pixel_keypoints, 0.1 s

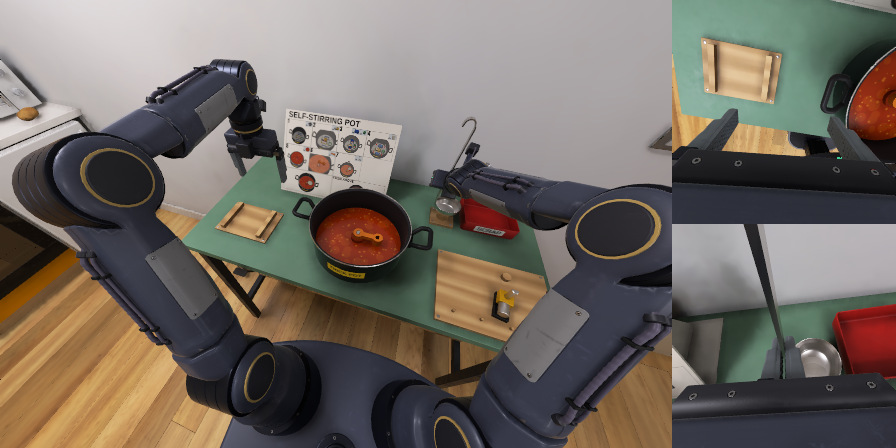R 348 -128 724, 21 -12 97, 95 28 -17, 3. L -199 -136 609, 0 64 77, 97 18 -15, 110. Base. Camera 610, 0 -64 -77

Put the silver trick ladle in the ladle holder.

R616437504603440502608442504 L413361500 B500500500
